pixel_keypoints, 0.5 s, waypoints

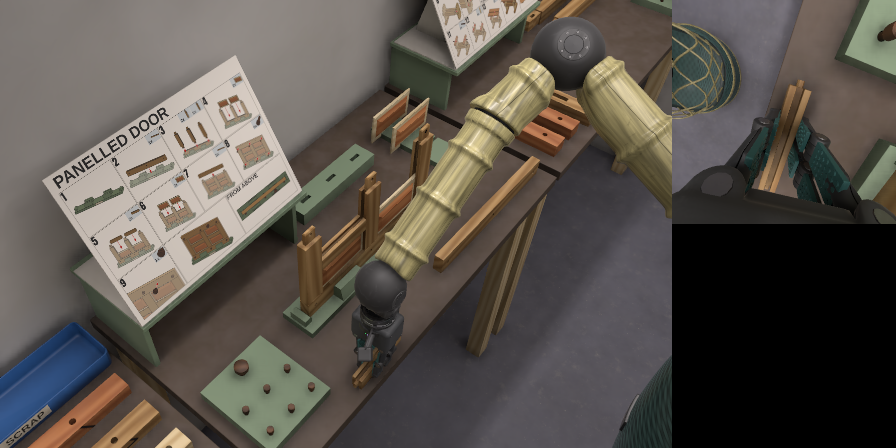R 73 256 1319, 0 66 75, -80 -45 39, 21. Camera 1187, 0 -66 -75

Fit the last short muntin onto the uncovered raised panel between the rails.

R551578466552642471542634465
